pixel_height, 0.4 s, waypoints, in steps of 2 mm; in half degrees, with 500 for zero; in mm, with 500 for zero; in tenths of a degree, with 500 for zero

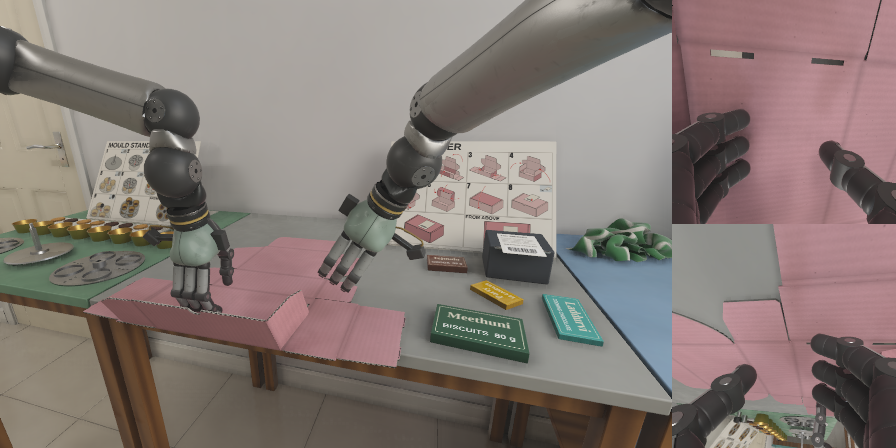R 5 261 551, -44 84 31, -35 16 -92, 44, tips 0 -31 145, 23 30 146, 0 30 146, -23 30 147. L -225 300 542, 6 97 22, 26 -23 94, 55, tips 0 38 145, 23 -35 147, 0 -36 146, -23 -35 147. Base. Camera 1121, -1 31 95, 100 2 0

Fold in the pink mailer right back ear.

R356257433483538533501t500499500i500500500m500500500r500500500 L208304404511500497500t500499500i500500500m500500500r500499500 B500500500
